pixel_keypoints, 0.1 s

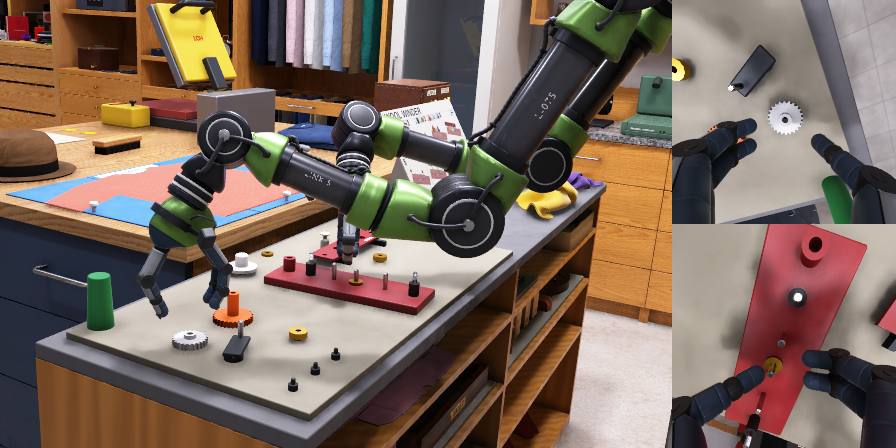R 20 62 1330, -6 98 20, 2 -20 98, 34, tips 0 -26 129, 12 25 131, -12 25 131. L -211 110 1081, 0 95 30, -85 16 -50, 56, tips 0 37 146, 12 -36 146, -12 -36 146. Base. Camera 480, 5 -96 -27

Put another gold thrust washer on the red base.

R490427531478529536490520531t500500500i500499500m500499500 L346493500324623499377606501t500501500i500500500m500500500 B500500500
